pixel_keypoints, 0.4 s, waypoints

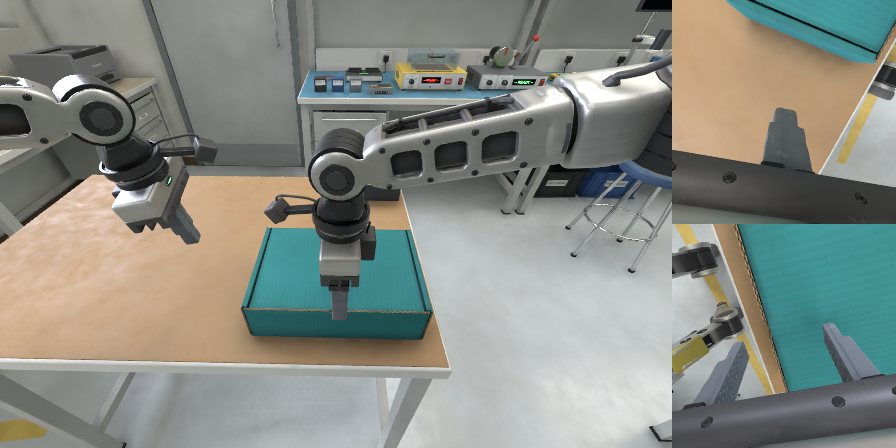R 6 98 435, 0 77 64, 3 -64 77, 75. L -234 18 458, 12 67 73, 12 72 -68, 0. Base. Head 0 40. Camera 474, 0 -77 -64

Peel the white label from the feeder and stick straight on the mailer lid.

R505501500503630504504554502 B500500500 E499500
